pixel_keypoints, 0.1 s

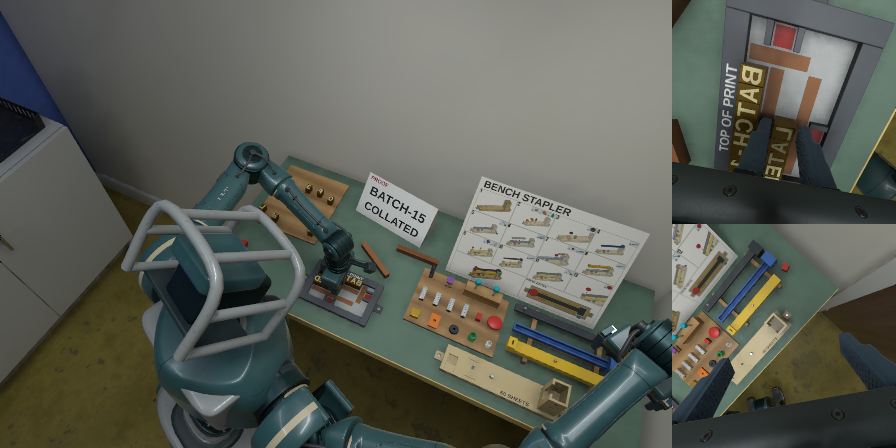R 507 262 826, 25 45 86, 48 71 -51, 110. L 5 174 1317, 0 59 81, -44 73 -53, 27. Base. Camera 1203, 1 -59 -81

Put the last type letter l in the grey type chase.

R807700500 L497546494493592492501569496 B500500500
